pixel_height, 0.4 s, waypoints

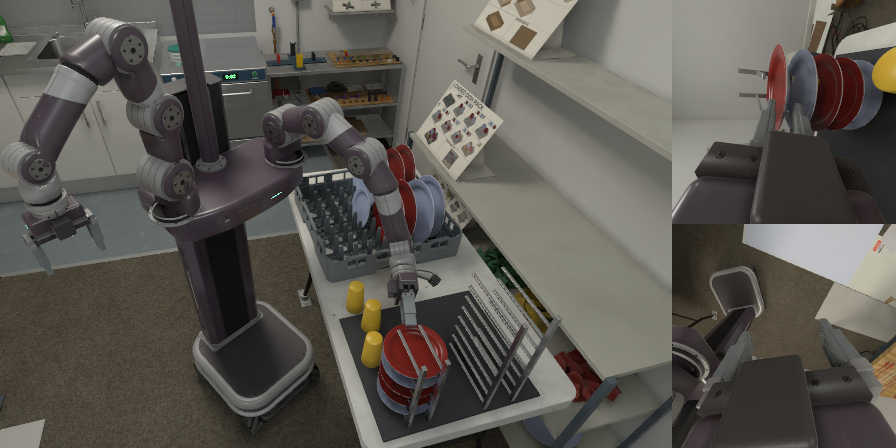R -530 644 643, 0 100 0, -70 -1 -72, 94. L 207 879 656, 2 25 -97, 0 97 25, 24. Base. Camera 1083, 2 65 76, 100 -3 0

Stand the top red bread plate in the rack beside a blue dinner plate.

R073254439 L408323204500500500476 B500500500
